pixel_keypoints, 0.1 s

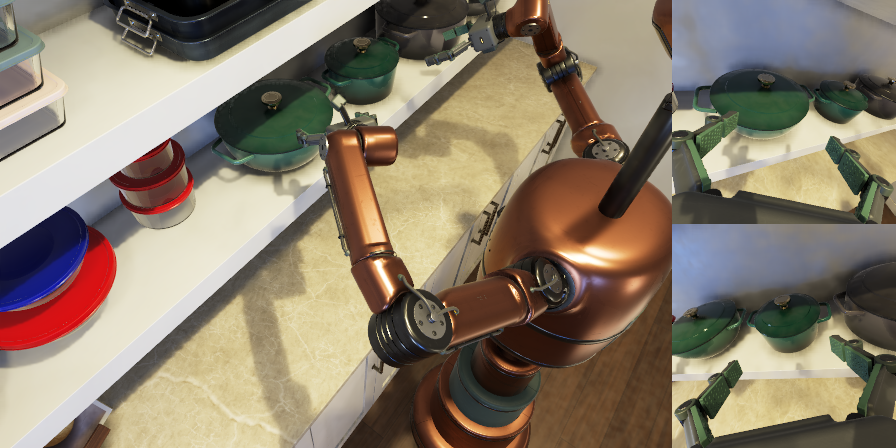R 281 -495 1334, -74 5 67, 46 -69 56, 138. L -17 -234 1123, -34 -33 88, 92 -32 24, 138. Camera 2357, -2 -63 -78

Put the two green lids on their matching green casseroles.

done
